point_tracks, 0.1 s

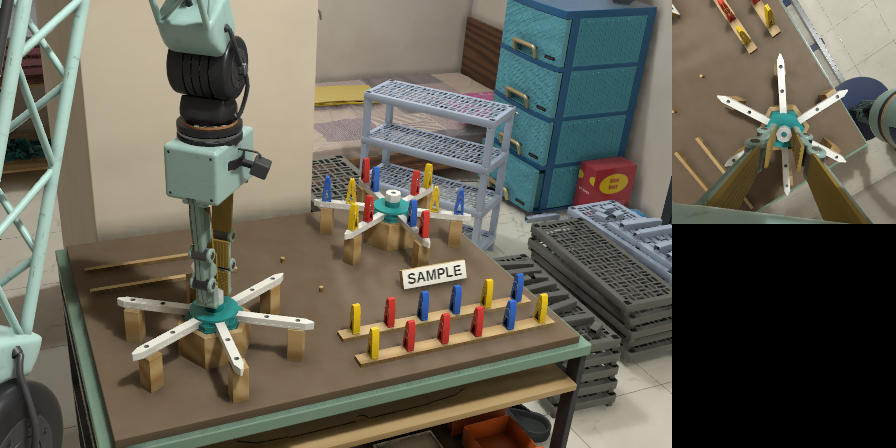R -184 93 1220, -5 89 45, -33 41 -85, 29. Base. Camera 1538, 5 -89 -45
0: (210.9, 212.8, 1.167)
1: (220.0, 277.0, 1.241)
2: (205.0, 292.4, 1.200)
base: (0.000, 0.000, 0.000)

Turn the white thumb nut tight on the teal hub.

0: (211.0, 212.8, 1.167)
1: (221.8, 275.5, 1.246)
2: (203.3, 294.1, 1.195)
